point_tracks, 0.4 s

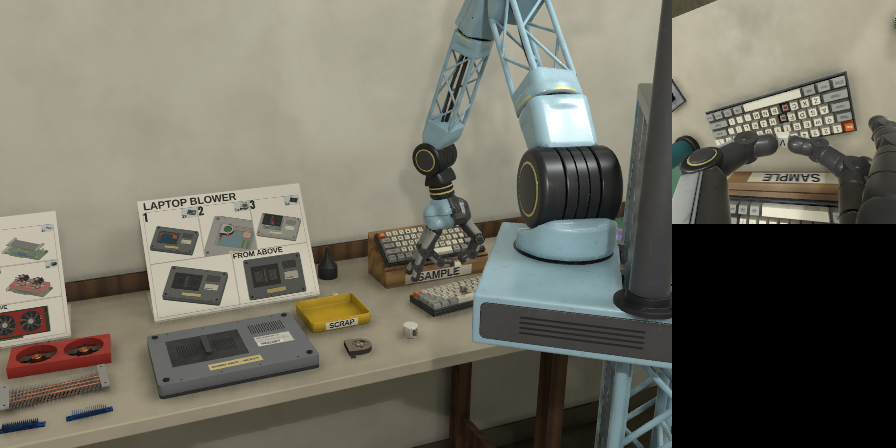R 300 98 1761, 23 94 25, -97 25 -6, 10, tips 0 -19 158, 30 112 166, 0 14 160, -30 113 166. Base. Camera 744, -2 -95 -31
0: (446.1, 216.8, 1.731)
1: (460.9, 260.7, 1.762)
2: (449.3, 263.8, 1.760)
3: (0.000, -0.019, 0.158)
4: (0.030, 0.112, 0.166)
5: (0.000, 0.014, 0.160)
6: (-0.030, 0.113, 0.166)
base: (0.000, 0.000, 0.000)

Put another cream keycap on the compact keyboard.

0: (459.3, 231.4, 1.726)
1: (464.3, 277.5, 1.756)
2: (457.3, 278.9, 1.750)
3: (0.000, -0.018, 0.157)
5: (0.000, 0.012, 0.159)
6: (-0.030, 0.118, 0.163)
